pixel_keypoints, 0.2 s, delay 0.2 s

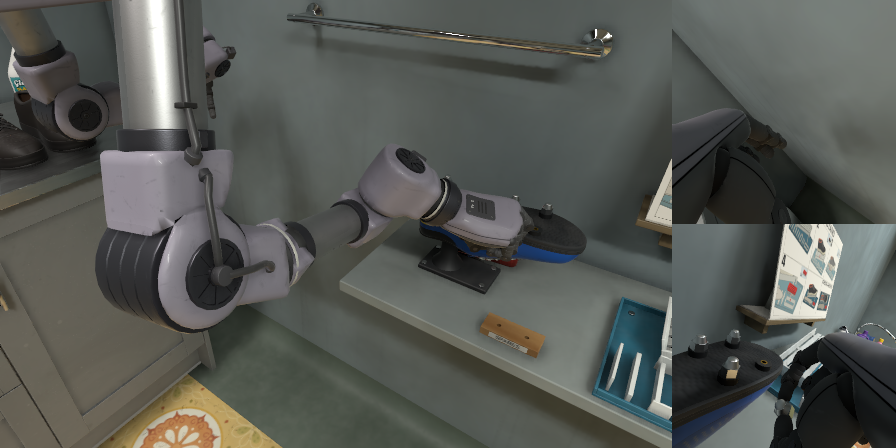R 250 34 676, 39 61 69, 91 -14 -40, 4, tips 15 32 108, 22 58 109, 5 44 63, -12 43 56, -28 40 51. L -335 -307 1152, 4 78 62, 45 54 -71, 96, tips 15 12 123, 26 -105 124, 5 -106 125, -16 -106 122, -40 -102 103. Base. Camera 1320, -1 -84 -54

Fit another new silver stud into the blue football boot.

R697453452686490494699494496t502510496i499492496m500501499r500500499l500500500 L360253500 B500500500
